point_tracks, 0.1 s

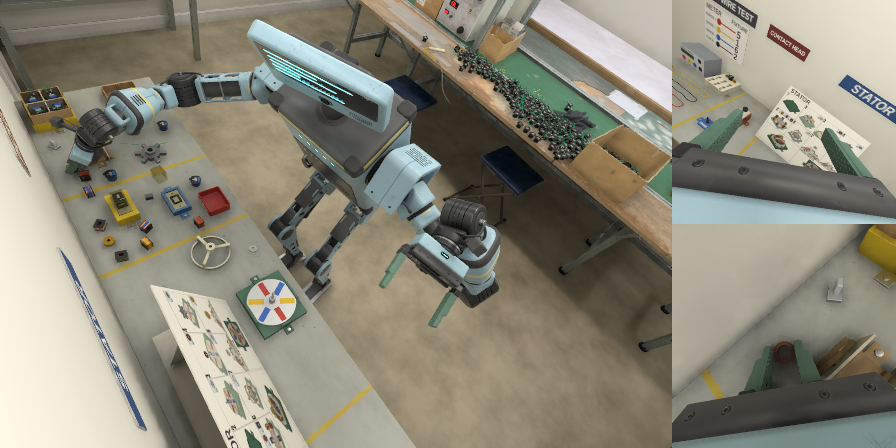R -806 -178 1089, -74 44 51, -12 -83 55, 29. L 139 145 668, -58 76 -30, -78 -62 -6, 110. Base. Camera 968, 23 -56 -79
0: (85.9, 142.7, 1.029)
1: (68.4, 170.7, 1.076)
2: (72.9, 158.9, 1.103)
10: (440.8, 250.4, 0.704)
11: (382.4, 279.3, 0.664)
12: (435.8, 321.6, 0.672)
base: (0.000, 0.000, 0.000)

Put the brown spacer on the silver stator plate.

0: (85.5, 141.8, 1.026)
1: (69.3, 166.4, 1.081)
2: (71.2, 161.5, 1.092)
